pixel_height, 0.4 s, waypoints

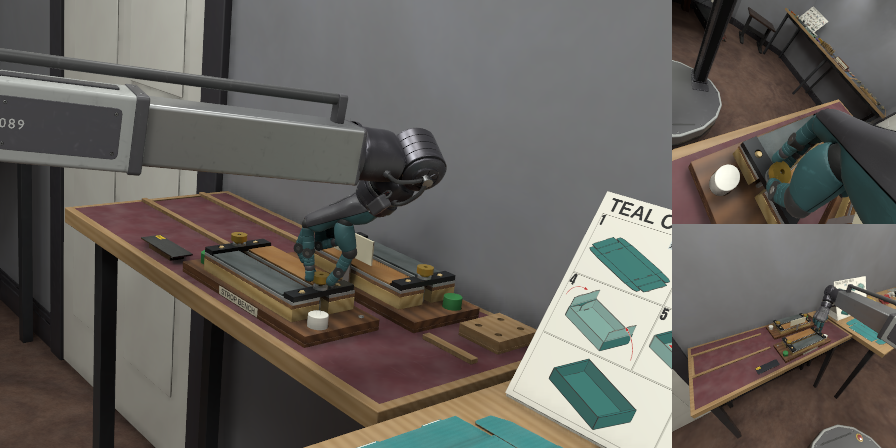R 16 446 1259, -6 100 2, -91 -7 40, 18, tips 15 30 122, 23 60 122, 7 64 122, -8 29 64, -17 31 56. Base. Camera 527, 2 28 96, 100 -9 0

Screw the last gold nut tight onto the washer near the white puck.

R319273081497513493485t502517494i499493498m499492497r500500499l501500501 B500500500
